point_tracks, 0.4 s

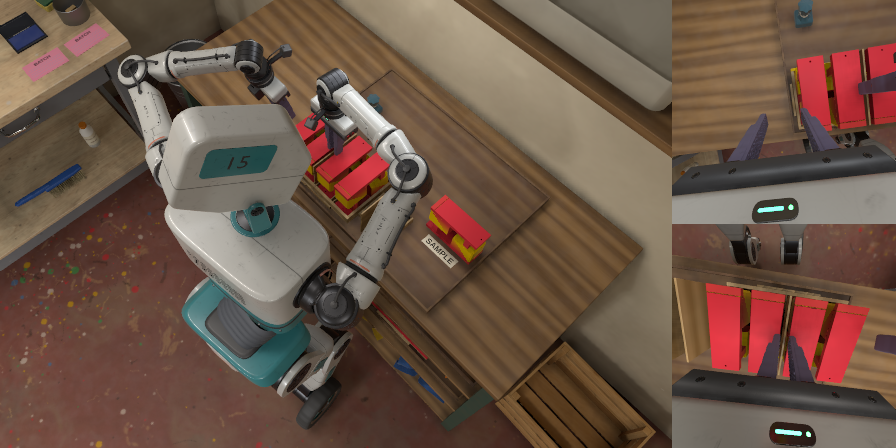R -2 -209 1562, 2 44 90, -67 -66 34, 16. L -148 -321 1582, 21 26 94, 67 67 -34, 62. Base. Camera 1458, -2 -44 -90
0: (333.2, 119.6, 1.454)
1: (338.5, 150.2, 1.556)
2: (329.7, 142.0, 1.568)
10: (267.3, 85.0, 1.469)
11: (290.8, 115.4, 1.568)
12: (271.9, 97.6, 1.595)
base: (0.000, 0.000, 0.000)

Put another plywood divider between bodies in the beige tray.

0: (335.8, 119.3, 1.442)
1: (340.9, 150.1, 1.544)
2: (332.1, 141.9, 1.556)
10: (267.2, 85.1, 1.469)
11: (290.8, 115.5, 1.568)
12: (271.9, 97.7, 1.595)
